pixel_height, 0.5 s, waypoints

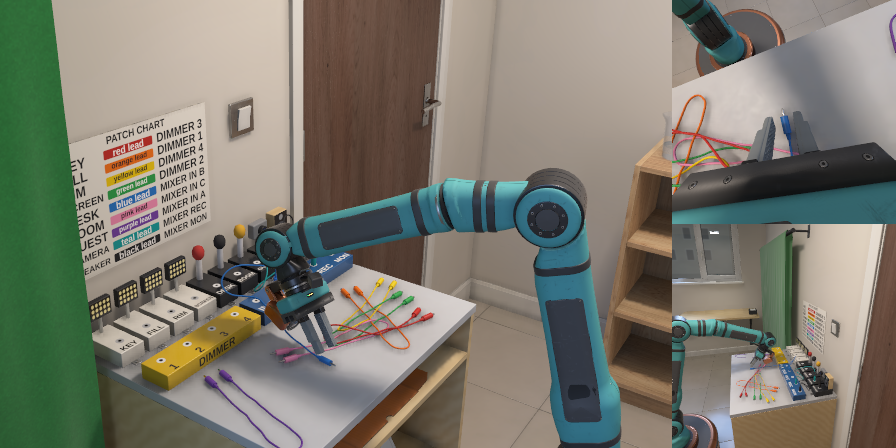R -8 904 1390, 42 82 -38, -67 0 -74, 26. Camera 949, 1 41 91, 100 -2 0

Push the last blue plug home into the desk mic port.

R322354016500497500500
